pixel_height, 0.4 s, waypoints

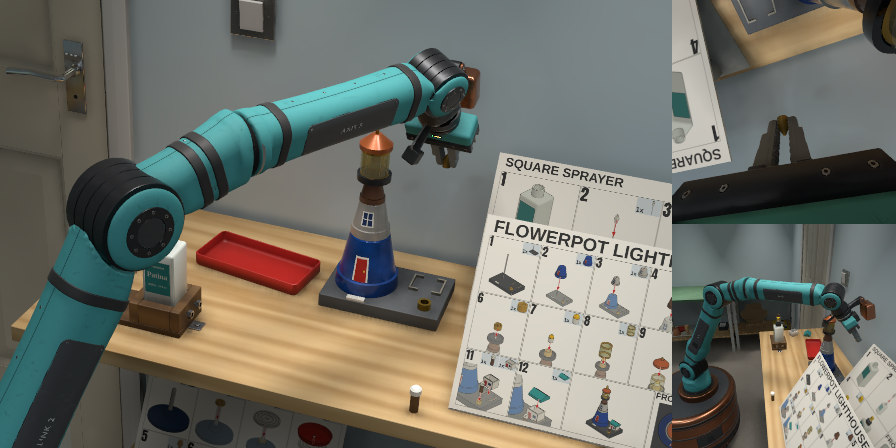R 234 822 1719, 22 82 53, -92 0 38, 13. Camera 1069, 3 49 87, 100 -5 0

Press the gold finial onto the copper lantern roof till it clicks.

R425105349499507501487
